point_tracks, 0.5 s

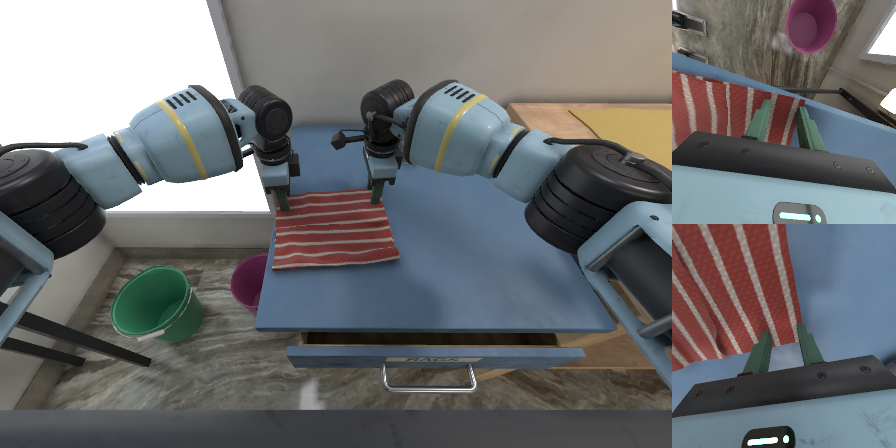R 88 -75 614, 0 62 79, -11 -78 61, 36. L -118 -57 601, 0 61 79, -11 -78 61, 36. Base. Head 0 52. Camera 572, 0 -62 -79
0: (379.4, 148.4, 0.519)
1: (374.8, 199.9, 0.597)
2: (370.3, 183.1, 0.631)
10: (273.8, 155.3, 0.506)
11: (283.7, 189.5, 0.618)
12: (283.5, 207.0, 0.584)
base: (0.000, 0.000, 0.000)
head: (0.000, 0.906)

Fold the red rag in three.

0: (378.9, 149.8, 0.525)
1: (374.6, 201.2, 0.601)
2: (370.0, 184.7, 0.635)
10: (274.3, 157.0, 0.511)
11: (284.0, 191.0, 0.622)
12: (283.8, 208.4, 0.588)
